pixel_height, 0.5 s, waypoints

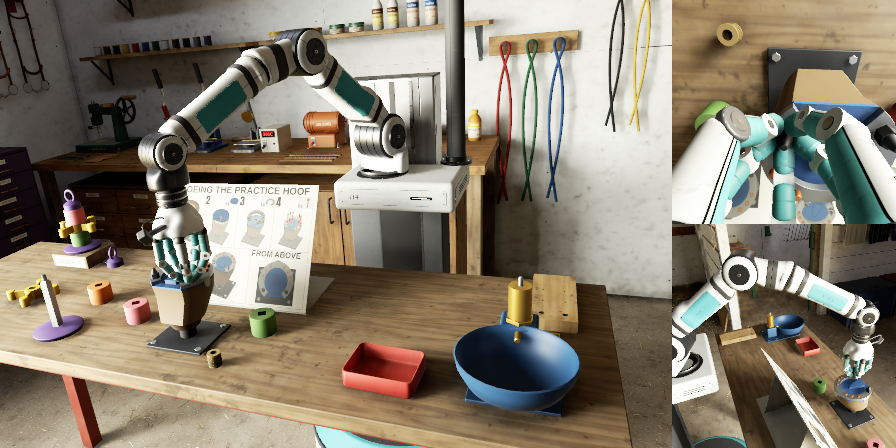R -342 431 998, 1 100 0, -29 0 96, 12, tips 0 -14 146, 13 -4 146, 9 11 147, -9 12 147, -13 -5 147. Base. Camera 596, -3 33 94, 100 9 0

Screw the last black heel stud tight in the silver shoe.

R187272165500594500488t500508496i489504493m490491493r509490493l512504493 B500500500
